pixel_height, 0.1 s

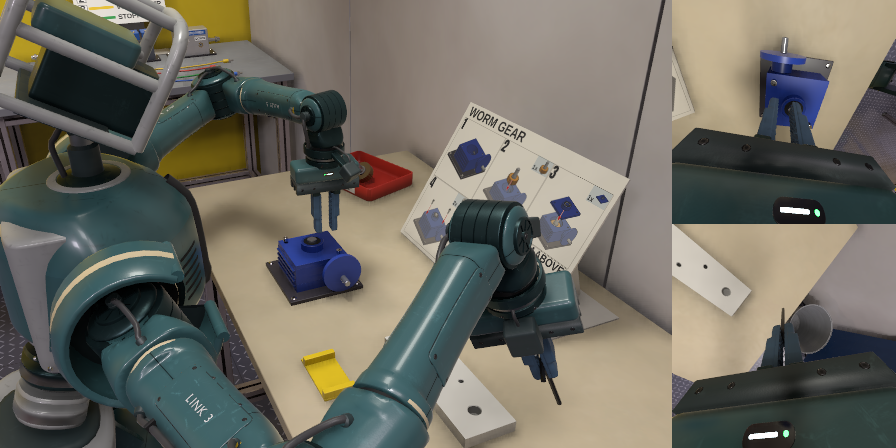R 222 482 573, 40 90 17, 90 -36 -24, 4. L -27 547 1041, -1 100 1, -95 -1 -30, 17. Base. Camera 666, -1 47 88, 100 2 0

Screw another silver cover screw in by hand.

R542364184500500500496 L315221119500444500500 B500500500
